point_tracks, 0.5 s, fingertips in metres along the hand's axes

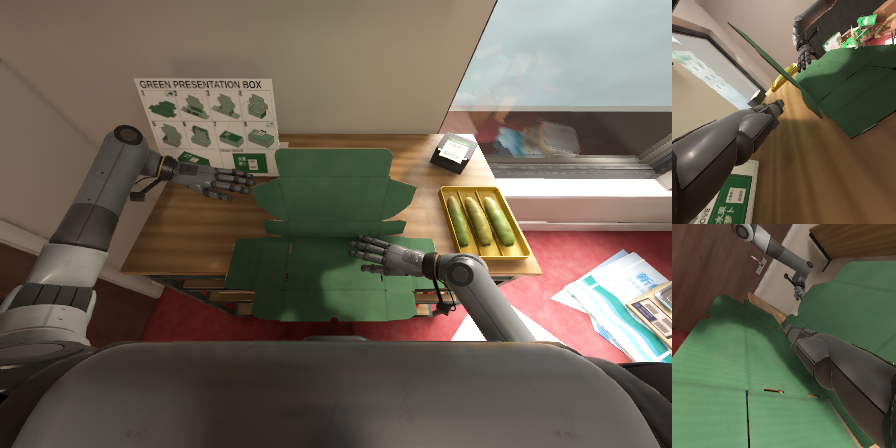R 118 129 625, -37 40 84, -82 -57 -9, 28, tips 58 103 74, 33 143 96, 6 153 102, -22 146 96. L -335 -77 668, 23 43 87, -97 18 17, 28, tips 57 -103 74, 33 -143 97, 6 -153 102, -22 -144 97. Base. Head 0 58. Camera 1409, 0 -53 -85
0: (404.7, 257.9, 0.524)
1: (384.3, 274.2, 0.627)
2: (370.5, 264.6, 0.623)
3 thumb: (0.058, 0.103, 0.074)
4 index: (0.033, 0.143, 0.096)
5 middle: (0.006, 0.153, 0.102)
6 ring: (-0.022, 0.146, 0.096)
10: (190.9, 171.5, 0.563)
11: (215.6, 198.6, 0.672)
12: (229.9, 195.4, 0.664)
13 thumb: (0.057, -0.103, 0.074)
14 index: (0.033, -0.143, 0.097)
15 middle: (0.006, -0.153, 0.102)
16 ring: (-0.022, -0.144, 0.097)
base: (0.000, 0.000, 0.000)
head: (0.000, 1.014)

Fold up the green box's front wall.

0: (410.8, 248.2, 0.480)
1: (387.7, 267.4, 0.583)
2: (372.9, 257.1, 0.578)
3 thumb: (0.058, 0.104, 0.074)
4 index: (0.033, 0.143, 0.097)
5 middle: (0.006, 0.152, 0.102)
6 ring: (-0.022, 0.146, 0.095)
10: (179.0, 155.5, 0.519)
11: (207.6, 187.3, 0.628)
12: (222.7, 183.7, 0.620)
14 index: (0.033, -0.142, 0.097)
head: (0.002, 1.013)
